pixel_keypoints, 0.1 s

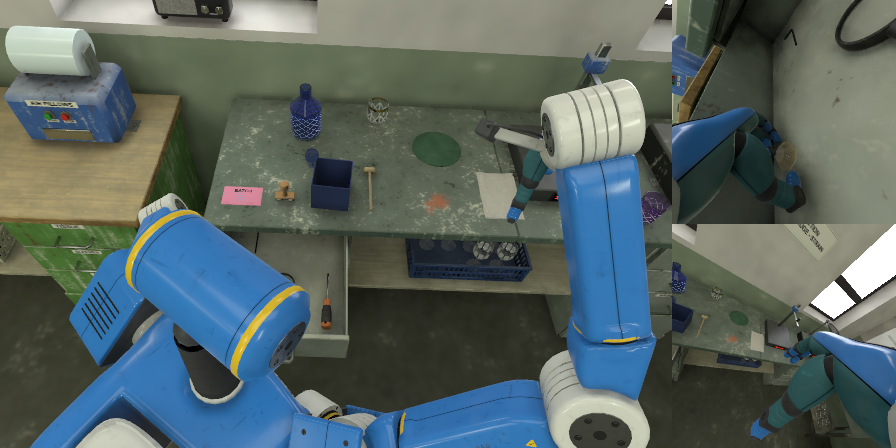R 273 -51 625, -5 59 80, 57 -65 51, 96, tips 15 -12 123, 21 106 124, 4 106 125. L -348 288 1403, -28 66 70, 43 73 -53, 33, tips 16 -14 109, 15 -80 109, 6 -44 74. Base. Camera 1317, 5 -59 -81

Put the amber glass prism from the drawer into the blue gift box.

R730346502676483501704409501 L394602501393642502388625499t500500500i500500500m500500500 B500500500
